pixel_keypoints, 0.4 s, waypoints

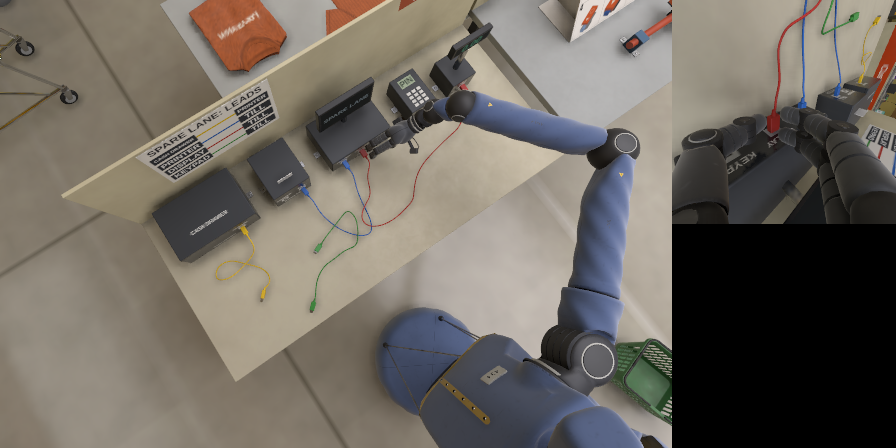R 132 -260 1318, -68 36 64, -59 25 -77, 16, tips 0 -35 177, 15 4 174, -15 3 174. Base. Camera 1339, 1 -17 -99

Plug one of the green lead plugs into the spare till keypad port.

R550371452533404459530408466t500500500m500501500 B500500501
